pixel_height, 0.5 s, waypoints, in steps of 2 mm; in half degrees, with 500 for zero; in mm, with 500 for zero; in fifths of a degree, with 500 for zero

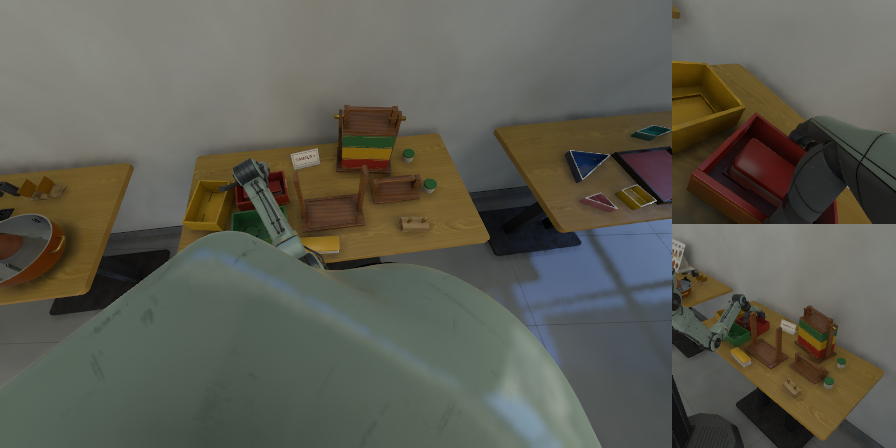R -305 745 551, 0 100 0, -24 0 97, 115, tips 20 -15 145, 27 130 145, 5 129 149, -16 129 144. Head 43 63. Camera 1550, 0 89 46, 100 0 0

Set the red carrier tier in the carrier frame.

R253181437500499500495t500526505i499488503m500488502r500496501
